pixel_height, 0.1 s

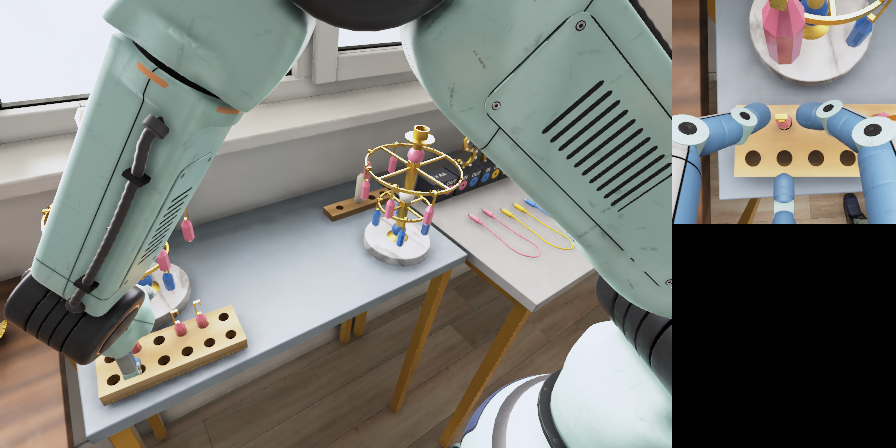R -271 468 338, -30 80 52, 95 31 7, 49, tips 0 -20 147, 16 9 147, -51 30 147. Base. Camera 574, 4 62 78, 100 -7 0

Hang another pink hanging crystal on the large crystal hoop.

R121321105500500500501i500500500m500500500
